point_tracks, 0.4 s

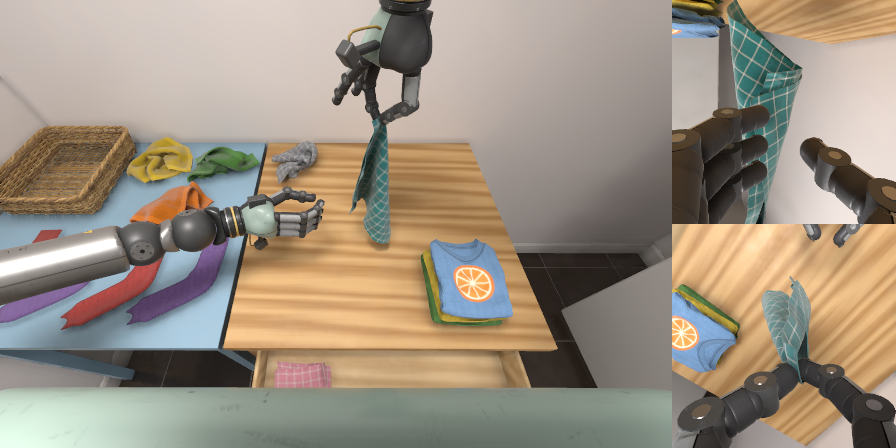R 79 -171 441, 0 58 82, -68 -60 42, 0, tips 0 1 139, 23 90 139, 0 15 148, -23 89 139. L -51 -40 587, 90 -22 38, -41 -73 54, 22, tips 0 21 145, 23 -19 147, 0 -19 147, -23 -19 146. Base. Head 0 54. Camera 1446, 0 -58 -82
0: (398.6, 31.1, 0.343)
1: (389.0, 119.6, 0.436)
2: (379.7, 114.2, 0.445)
3: (0.000, 0.001, 0.139)
4: (0.023, 0.090, 0.139)
5: (0.000, 0.015, 0.148)
6: (-0.023, 0.089, 0.139)
10: (254.9, 216.3, 0.541)
11: (307.7, 197.5, 0.599)
12: (315.0, 211.2, 0.576)
13: (0.000, 0.021, 0.145)
14: (0.023, -0.019, 0.147)
15: (0.000, -0.019, 0.147)
16: (-0.023, -0.019, 0.146)
base: (0.000, 0.000, 0.000)
head: (0.001, 0.950)

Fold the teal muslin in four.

0: (398.7, 30.7, 0.343)
1: (387.9, 120.1, 0.435)
2: (381.3, 113.5, 0.445)
3: (0.000, 0.002, 0.138)
5: (0.000, 0.010, 0.146)
10: (257.2, 220.0, 0.537)
11: (309.0, 199.1, 0.596)
12: (317.1, 212.8, 0.574)
15: (0.000, -0.020, 0.146)
head: (0.003, 0.950)
